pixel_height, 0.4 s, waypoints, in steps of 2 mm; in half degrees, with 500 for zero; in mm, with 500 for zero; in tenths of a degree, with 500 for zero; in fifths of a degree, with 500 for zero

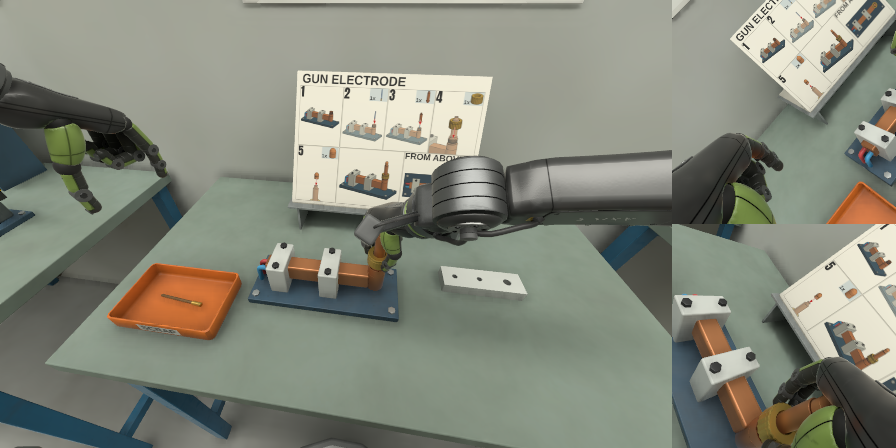R 78 342 301, 1 100 1, -40 0 92, 31, tips 16 25 124, 24 70 125, 6 71 125, -10 40 59, -21 40 53. L -286 188 296, 0 100 0, -44 0 -90, 54, tips 15 1 124, 15 -94 126, 6 -43 74, -10 -41 66, -22 -39 59. Base. Head 9 41. Camera 1310, 0 66 75, 100 0 0

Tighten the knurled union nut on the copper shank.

R378255484499554500486t498509498i499496499m500496499r500501498l500501498 L128184561500500500499t501500500i500500500m500500500r500500500l500500500 B500500500 E499499
